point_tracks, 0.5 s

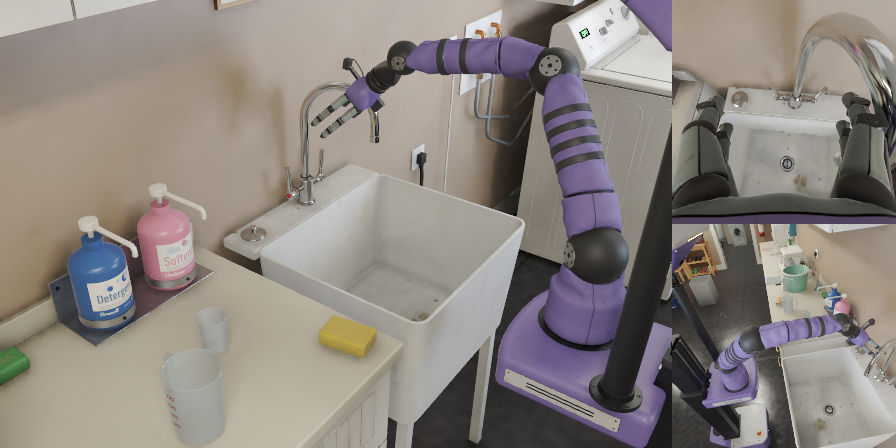R 0 -264 1689, -60 43 67, 51 -44 74, 126, tips 18 -74 147, 18 73 147, -18 74 147, -18 -74 147. Camera 1793, 0 -86 -51
0: (365.8, 89.8, 1.608)
1: (319.7, 126.7, 1.635)
2: (349.6, 107.3, 1.743)
3: (0.018, -0.074, 0.147)
4: (0.018, 0.073, 0.147)
5: (-0.018, 0.074, 0.147)
6: (-0.018, -0.074, 0.147)

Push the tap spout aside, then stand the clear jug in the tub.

0: (371.9, 82.4, 1.653)
1: (328.3, 120.6, 1.666)
2: (350.0, 100.9, 1.782)
4: (0.018, 0.075, 0.146)
